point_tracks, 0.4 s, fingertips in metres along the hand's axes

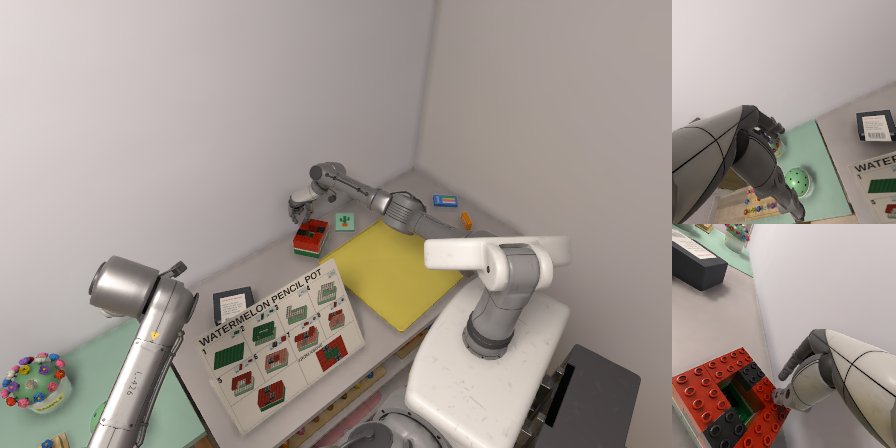R -133 -13 1525, -7 73 67, -99 0 -11, 6, tips 16 34 135, 17 66 135, 7 47 80, -11 44 71. L -383 188 796, 1 73 68, 79 41 -46, 104, tips 9 10 133, 25 -112 135, 6 -113 135, -11 -113 131. Base. Camera 1913, -1 -73 -68
0: (299.9, 194.3, 1.444)
1: (302.9, 219.5, 1.526)
2: (295.9, 219.5, 1.523)
3 thumb: (0.016, 0.034, 0.135)
4 index: (0.017, 0.066, 0.135)
5 middle: (0.007, 0.047, 0.080)
6 ring: (-0.011, 0.044, 0.071)
10: (114.8, 280.0, 0.714)
11: (156.8, 336.5, 0.767)
12: (120.8, 303.5, 0.824)
13 thumb: (0.009, 0.010, 0.133)
14 index: (0.025, -0.112, 0.135)
15 middle: (0.006, -0.113, 0.135)
16 ring: (-0.011, -0.113, 0.131)
base: (0.000, 0.000, 0.000)

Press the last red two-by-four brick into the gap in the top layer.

0: (300.2, 191.2, 1.435)
1: (303.1, 216.7, 1.517)
2: (295.4, 216.7, 1.514)
3 thumb: (0.015, 0.032, 0.135)
4 index: (0.017, 0.066, 0.136)
6 ring: (-0.011, 0.043, 0.071)
10: (115.1, 279.0, 0.715)
11: (157.1, 335.5, 0.769)
12: (121.1, 302.6, 0.825)
